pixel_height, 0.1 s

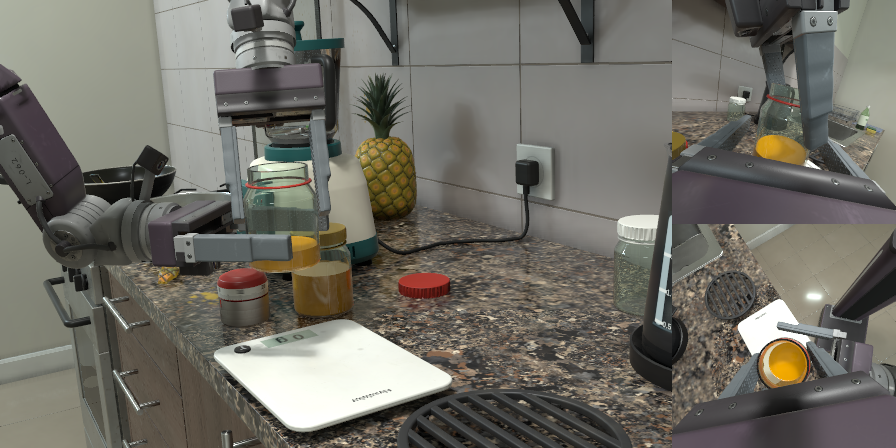R -66 156 783, 6 91 -40, -99 0 -15, 75. L -50 186 786, 96 0 -29, -29 0 -96, 110. Camera 327, -1 22 97, 100 6 0

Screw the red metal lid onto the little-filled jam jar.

R280205172500500500490 L298232142500500500460
